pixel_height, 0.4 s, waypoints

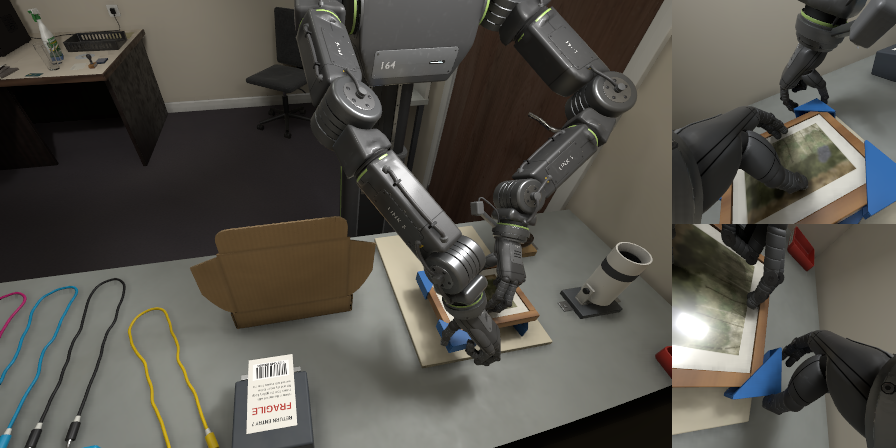R 232 578 289, -23 97 -8, 91 18 -37, 50, tips 13 8 105, 20 71 106, 5 70 106, -8 34 55, -18 32 50. L 292 558 399, -41 90 -10, -19 3 98, 61, tips 13 -3 105, 20 -76 106, 6 -77 106, -8 -34 56, -18 -33 50. Base. Camera 650, 0 68 73, 100 0 0

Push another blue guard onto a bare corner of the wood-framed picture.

R457346072497516504490t500506500i500495500m500494499r500500500l500501499 L478291089501500500499t500499500i500501500m499502501r500500500l500500499 B501500500
